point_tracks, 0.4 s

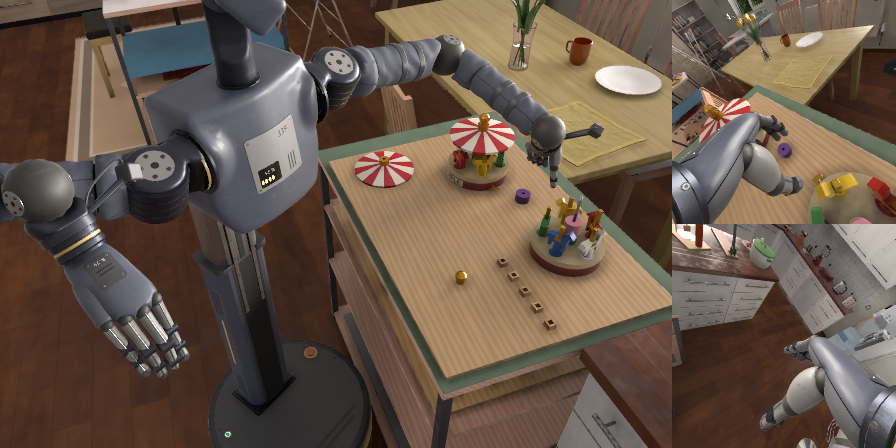R -241 141 720, 5 74 67, 76 40 -51, 96, tips 15 -12 123, 21 106 124, 4 106 125, -13 107 122, -28 104 102. L 545 -131 1403, 27 73 63, -15 68 -72, 67, tips 15 -6 124, 24 -88 126, 6 -88 125, -10 -40 66, -21 -39 60. Base. Camera 1903, -5 -74 -67
0: (121.0, 267.7, 0.640)
1: (124.2, 309.7, 0.750)
2: (177.2, 354.5, 0.691)
3: (0.015, -0.012, 0.123)
4: (0.021, 0.106, 0.124)
5: (0.004, 0.106, 0.125)
6: (-0.013, 0.107, 0.122)
7: (-0.028, 0.104, 0.102)
10: (549.0, 132.0, 1.327)
11: (552.5, 182.2, 1.371)
12: (547.9, 161.0, 1.434)
13: (0.015, -0.006, 0.124)
14: (0.024, -0.088, 0.126)
15: (0.006, -0.088, 0.125)
16: (-0.010, -0.040, 0.066)
17: (-0.021, -0.039, 0.060)
base: (0.000, 0.000, 0.000)

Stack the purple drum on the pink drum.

0: (121.0, 268.2, 0.640)
1: (124.3, 310.1, 0.750)
2: (177.2, 355.0, 0.691)
10: (528.8, 142.6, 1.418)
11: (534.1, 188.1, 1.464)
12: (530.6, 170.3, 1.521)
13: (0.015, -0.012, 0.125)
14: (0.024, -0.085, 0.126)
15: (0.006, -0.085, 0.125)
16: (-0.010, -0.040, 0.065)
17: (-0.021, -0.039, 0.059)
